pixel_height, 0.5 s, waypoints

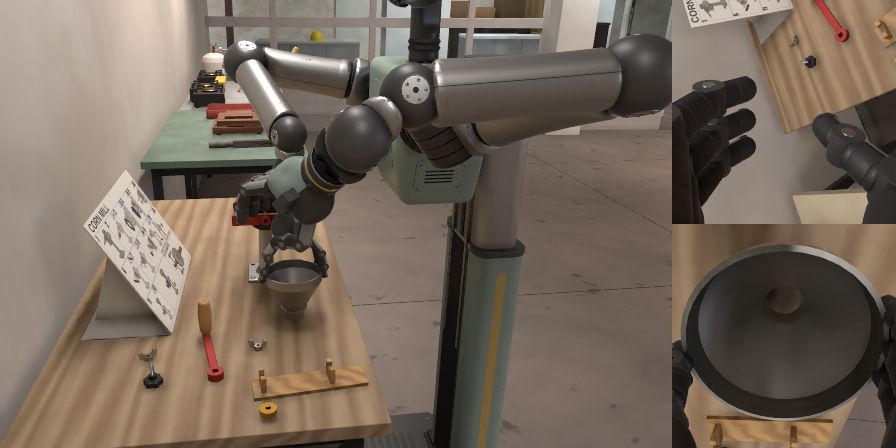R -93 574 1200, 0 100 0, 93 0 36, 122, tips 0 -70 146, 23 65 147, 0 70 147, -23 66 147. L -97 305 792, -54 66 53, 60 74 -31, 38, tips 0 29 145, 23 -27 146, 0 -27 147, -23 -27 146. Base. Camera 696, 0 36 93, 100 -1 0

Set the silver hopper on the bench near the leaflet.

R279223234489510510485t500539505i500476503m500479505r500478503 L266224391500500500500t500500501i500500500m500500500r500500500 B500500500
